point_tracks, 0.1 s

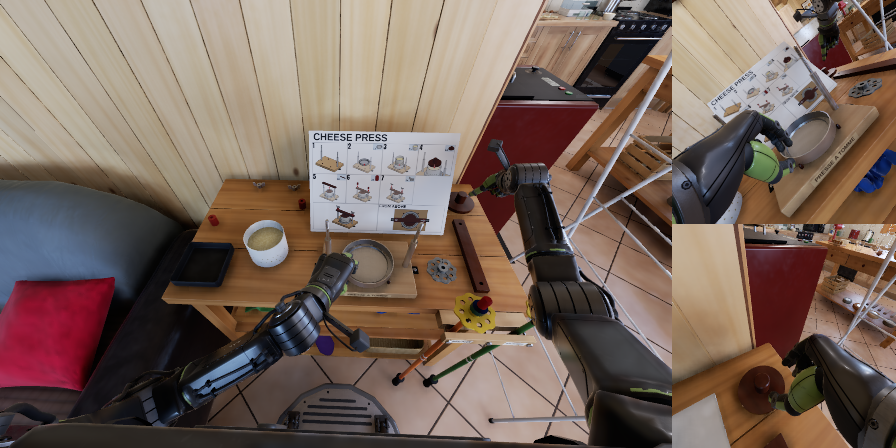R 453 -109 763, -27 27 92, 82 -44 37, 29, tips 15 16 124, 15 77 125, 6 43 74, -10 40 66, -22 39 59. L 27 125 579, 21 27 94, -37 91 -18, 16, tips 15 -32 124, 23 -63 125, 6 -62 125, -10 -40 63, -22 -40 57. Base. Head 2 49. Camera 602, 0 -66 -75
0: (514.4, 170.7, 0.652)
1: (473.3, 191.5, 0.754)
2: (482.7, 185.5, 0.772)
3: (0.015, 0.016, 0.124)
4: (0.015, 0.077, 0.125)
5: (0.006, 0.043, 0.074)
6: (-0.010, 0.040, 0.066)
7: (-0.022, 0.039, 0.059)
10: (336.2, 270.9, 0.466)
11: (343.6, 282.1, 0.576)
12: (349.0, 267.9, 0.582)
13: (0.015, -0.032, 0.124)
14: (0.023, -0.063, 0.125)
15: (0.006, -0.062, 0.125)
16: (-0.010, -0.040, 0.063)
17: (-0.022, -0.040, 0.057)
base: (0.000, 0.000, 0.000)
head: (0.034, 0.852)

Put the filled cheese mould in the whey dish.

0: (514.3, 170.6, 0.652)
1: (473.3, 191.4, 0.754)
2: (482.6, 185.5, 0.771)
4: (0.015, 0.078, 0.125)
5: (0.006, 0.044, 0.075)
6: (-0.010, 0.041, 0.066)
7: (-0.021, 0.038, 0.059)
10: (313.3, 268.4, 0.455)
11: (325.3, 280.3, 0.565)
12: (331.0, 265.9, 0.571)
13: (0.015, -0.031, 0.124)
16: (-0.010, -0.039, 0.064)
17: (-0.022, -0.040, 0.058)
head: (0.031, 0.851)
